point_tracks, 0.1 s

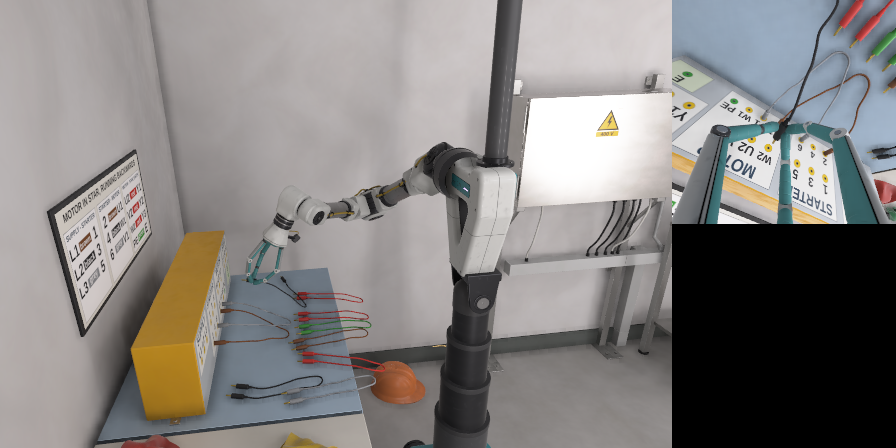R -261 177 1433, -47 85 23, 18 35 -92, 7, tips 0 -15 198, 6 5 197, -5 5 197. Base. Camera 1675, -3 -93 -36
0: (268.7, 247.2, 1.405)
1: (252.2, 277.1, 1.446)
2: (252.3, 281.2, 1.421)
3: (0.000, -0.015, 0.198)
4: (0.006, 0.005, 0.197)
5: (-0.005, 0.005, 0.197)
base: (0.000, 0.000, 0.000)

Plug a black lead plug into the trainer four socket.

0: (262.7, 260.3, 1.340)
1: (246.0, 291.7, 1.380)
2: (245.8, 295.0, 1.361)
3: (0.000, -0.001, 0.194)
4: (0.000, -0.005, 0.193)
5: (0.001, -0.003, 0.193)
